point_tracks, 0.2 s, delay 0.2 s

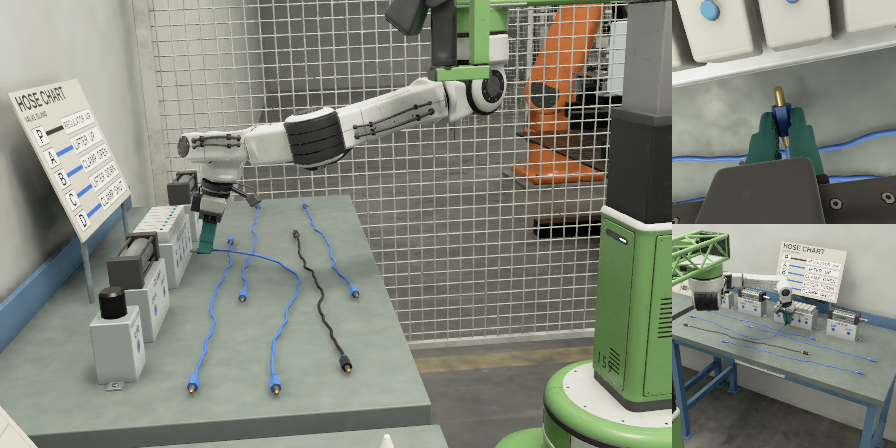R -292 50 1540, -22 94 25, -7 -27 96, 14. Base. Camera 503, -4 -96 -27
0: (214.2, 194.3, 1.511)
1: (204.0, 247.6, 1.524)
2: (205.6, 243.2, 1.556)
base: (0.000, 0.000, 0.000)

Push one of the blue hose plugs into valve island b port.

0: (209.7, 194.1, 1.514)
1: (199.6, 246.3, 1.534)
2: (200.8, 243.7, 1.554)
